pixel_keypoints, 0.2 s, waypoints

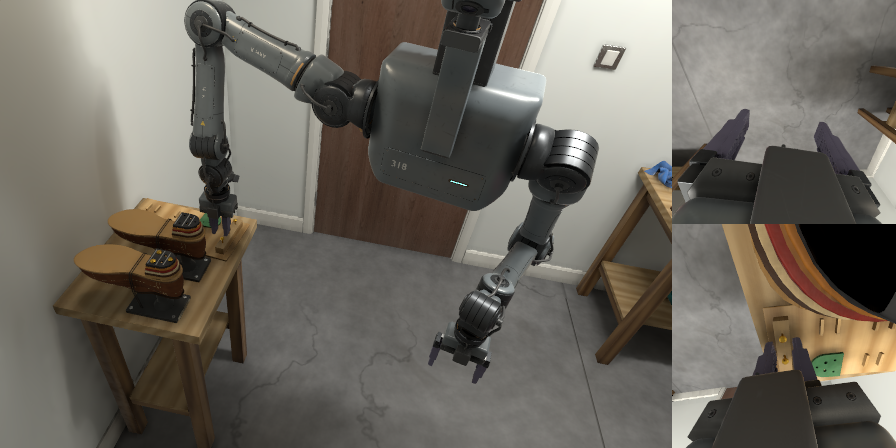R -339 16 1362, -9 75 65, -98 -18 7, 25. L 277 336 1087, -9 75 65, -92 -32 24, 94. Base. Camera 1014, 9 -75 -65

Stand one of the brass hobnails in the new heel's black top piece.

R382463505392513505377509505 L630666500 B500500500
